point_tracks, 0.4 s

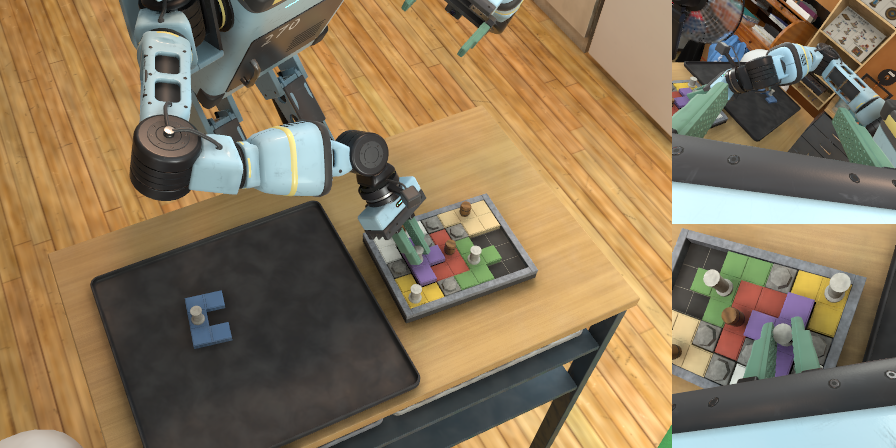R 139 49 1359, 48 78 40, -61 63 -49, 17. L 168 -331 1338, -59 68 -44, -77 -64 4, 110. Base. Camera 1984, 0 -61 -79
0: (384.6, 195.5, 1.311)
1: (422.9, 244.7, 1.368)
2: (410.8, 258.7, 1.350)
10: (472.7, -14.9, 1.390)
11: (405.7, 0.1, 1.340)
12: (465.9, 49.4, 1.335)
base: (0.000, 0.000, 0.000)

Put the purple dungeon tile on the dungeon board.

0: (383.7, 198.1, 1.316)
1: (419.3, 250.0, 1.370)
2: (412.7, 257.6, 1.360)
10: (472.7, -14.9, 1.390)
11: (405.6, 0.1, 1.340)
12: (465.8, 49.4, 1.335)
